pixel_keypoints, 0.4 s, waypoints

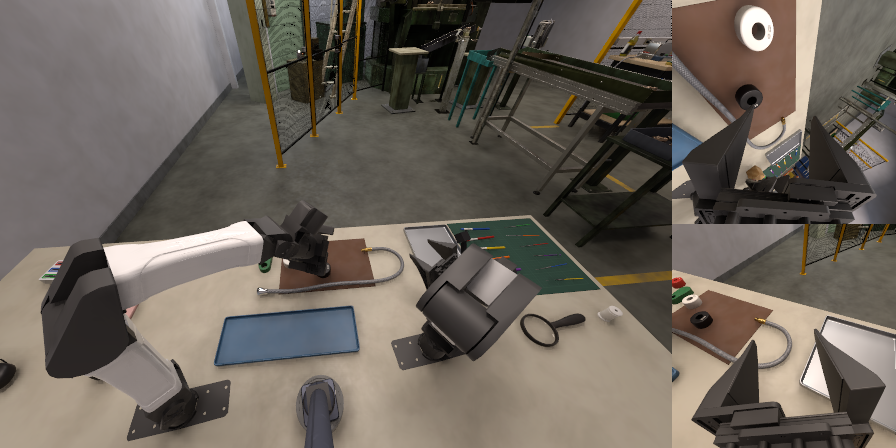R 249 73 666, -52 -31 80, 80 -52 32, 75. L -89 64 666, 27 16 95, 20 -97 10, 75. Camera 1468, 0 -71 -71

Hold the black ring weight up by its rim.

L473537535491525534467557536
